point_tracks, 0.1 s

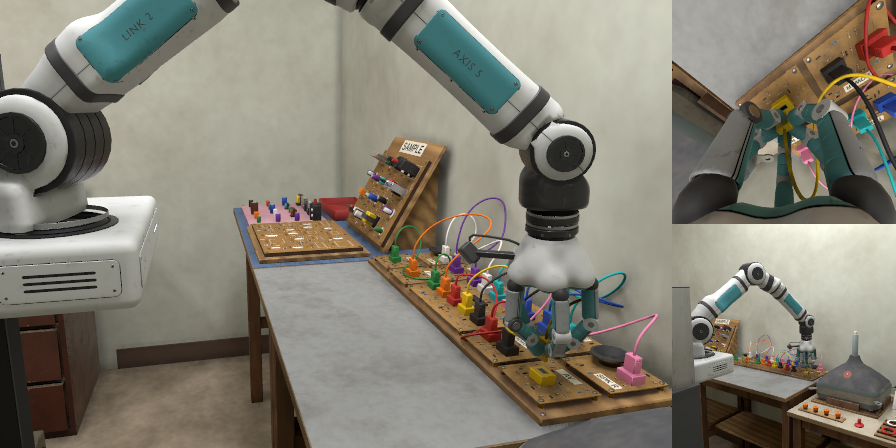R 268 155 694, 6 96 27, 97 -11 20, 8, tips 0 -11 144, 15 -1 140, 7 11 141, -7 11 141, -14 -1 140. Base. Camera 373, 0 -98 -22
0: (549.1, 255.4, 0.662)
1: (534.7, 345.9, 0.691)
2: (554.3, 342.4, 0.697)
3: (0.000, -0.011, 0.144)
4: (0.015, -0.001, 0.140)
5: (0.007, 0.011, 0.141)
6: (-0.007, 0.011, 0.141)
7: (-0.014, -0.001, 0.140)
base: (0.000, 0.000, 0.000)

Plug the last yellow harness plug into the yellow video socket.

0: (548.7, 264.0, 0.665)
1: (537.4, 353.3, 0.695)
2: (551.4, 350.8, 0.699)
3: (0.000, 0.005, 0.133)
4: (-0.004, -0.001, 0.129)
5: (-0.002, -0.004, 0.129)
6: (0.001, -0.004, 0.129)
7: (0.004, -0.001, 0.128)
